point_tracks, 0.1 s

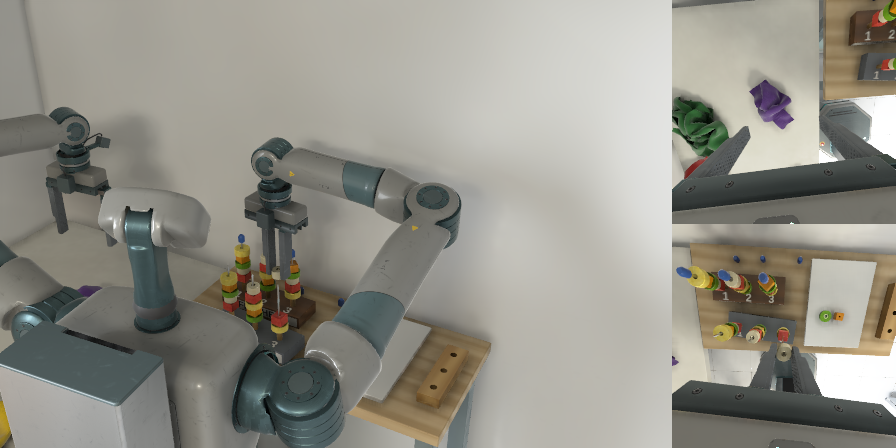R -123 99 1617, 0 87 48, 84 27 -48, 26. L -564 21 1720, -1 87 49, 92 20 -35, 128. Base. Camera 1090, 1 -87 -49
0: (275.2, 219.9, 1.559)
1: (268.6, 266.1, 1.628)
2: (285.9, 272.6, 1.606)
10: (77.7, 184.9, 1.662)
11: (112.6, 239.3, 1.694)
12: (60.3, 225.9, 1.746)
base: (0.000, 0.000, 0.000)

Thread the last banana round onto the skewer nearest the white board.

0: (275.2, 223.4, 1.563)
1: (268.8, 269.3, 1.632)
2: (285.4, 275.6, 1.611)
10: (78.3, 184.7, 1.662)
11: (113.2, 239.1, 1.694)
12: (60.8, 225.7, 1.746)
base: (0.000, 0.000, 0.001)
